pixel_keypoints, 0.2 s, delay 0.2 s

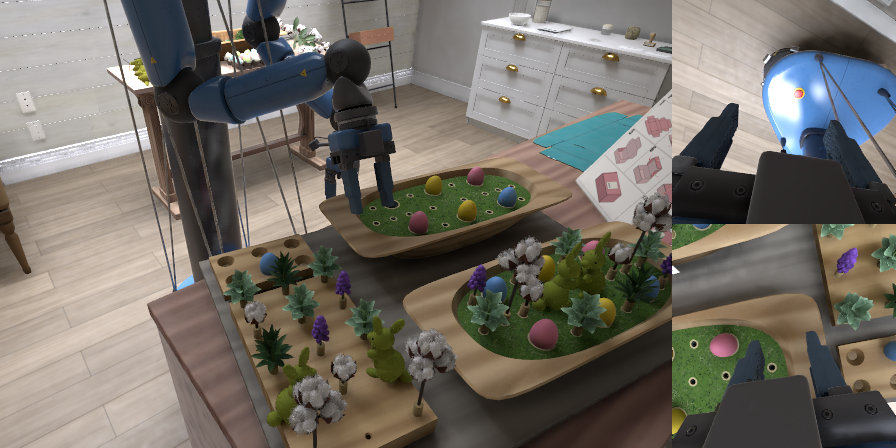R 59 -35 747, 19 97 15, -91 23 -35, 47. L 16 -87 1290, -2 82 57, -59 45 -68, 94. Base. Camera 1339, 2 -82 -57

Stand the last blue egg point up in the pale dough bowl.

R463383485496484493459499488 L506396500 B500500500
